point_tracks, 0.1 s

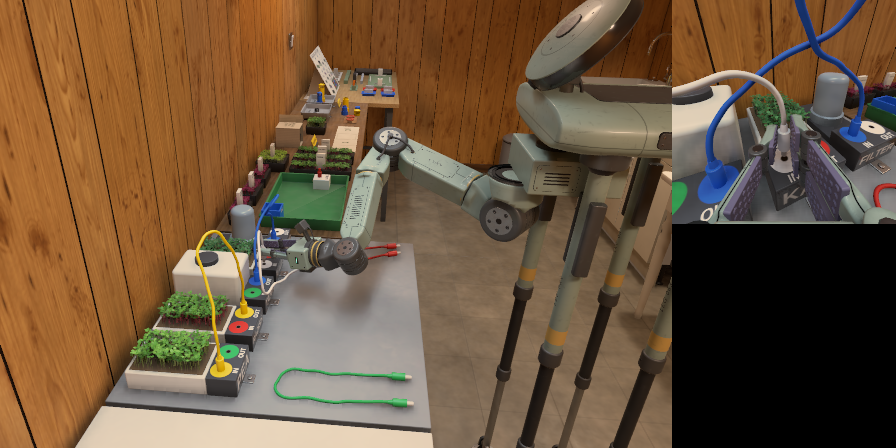R -177 67 1320, -86 -3 51, 48 -39 79, 14. Base. Camera 751, 2 -89 -45
0: (304.9, 251.9, 1.259)
1: (262.3, 251.8, 1.307)
2: (270.2, 246.1, 1.334)
base: (0.000, 0.000, 0.000)

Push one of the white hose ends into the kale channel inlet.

0: (304.7, 255.5, 1.265)
1: (264.0, 254.3, 1.318)
2: (268.6, 251.0, 1.334)
